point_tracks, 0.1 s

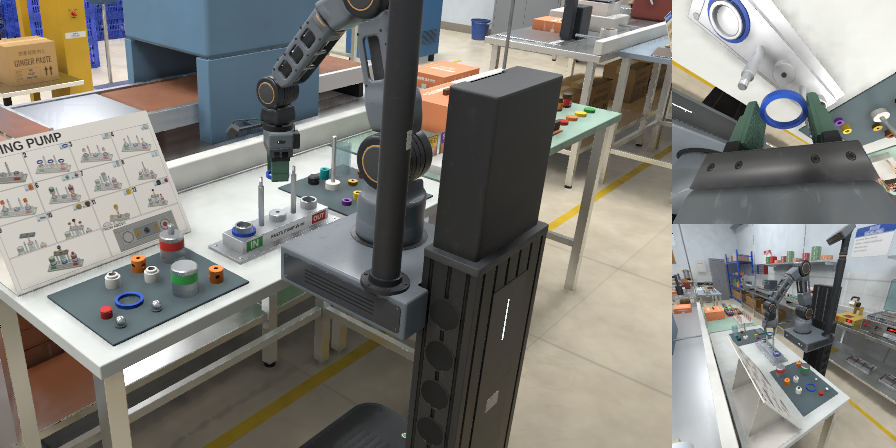R -133 -121 1599, -4 90 43, -23 -43 88, 52. Base. Camera 730, 4 -90 -43
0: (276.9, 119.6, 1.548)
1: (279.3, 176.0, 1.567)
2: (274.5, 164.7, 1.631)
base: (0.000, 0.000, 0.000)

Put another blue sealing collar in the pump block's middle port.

0: (276.9, 140.9, 1.568)
1: (279.1, 195.9, 1.591)
2: (274.6, 184.6, 1.650)
